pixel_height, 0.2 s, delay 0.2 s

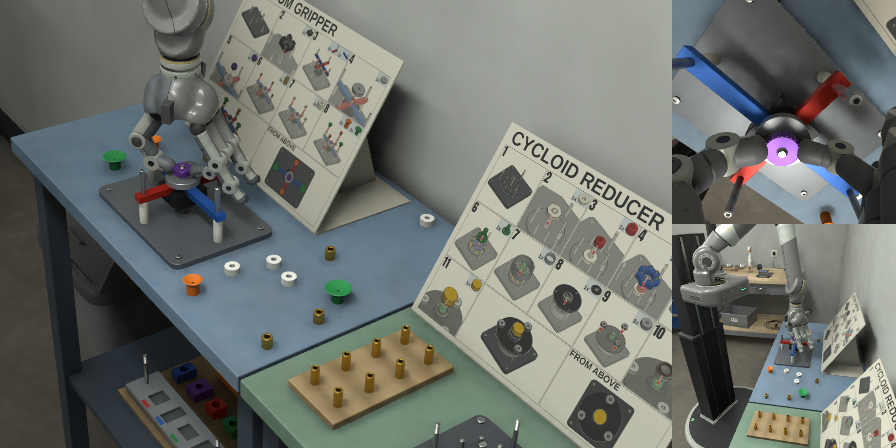R -194 886 1471, 0 100 0, 97 0 -24, 22, tips 0 -25 158, 30 103 174, 0 20 159, -30 103 174. Camera 962, 3 55 83, 100 -5 0

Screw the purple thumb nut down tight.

R183172077500516500485t500517492i500506496m500475486r500506496
